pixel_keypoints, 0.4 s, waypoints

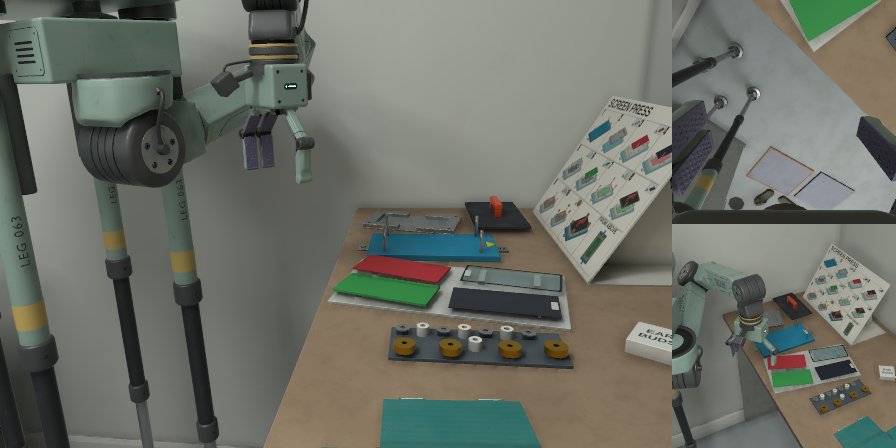R -77 -68 755, 2 96 29, 55 23 -81, 120. Base. Camera 339, -4 -96 -29

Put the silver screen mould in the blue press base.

R494314612459427576537437643 B500500500
